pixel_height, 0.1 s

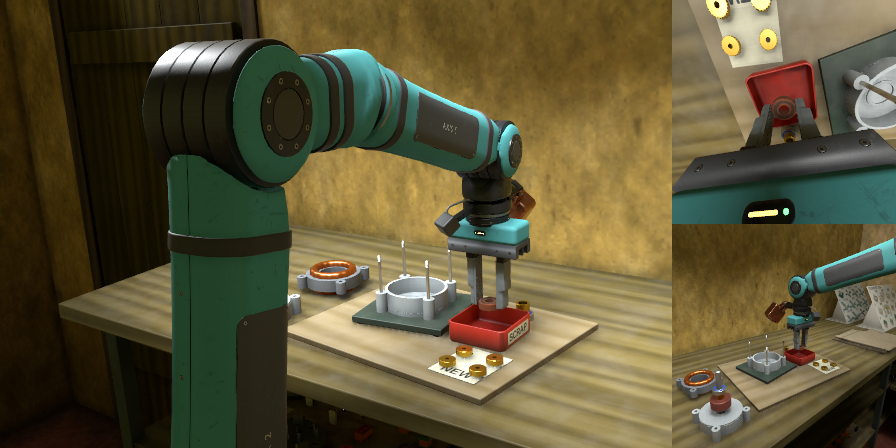R 198 435 1124, 0 100 0, -78 0 63, 31. Camera 509, -2 26 96, 100 7 0

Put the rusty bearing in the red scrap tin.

R489320037500500500469
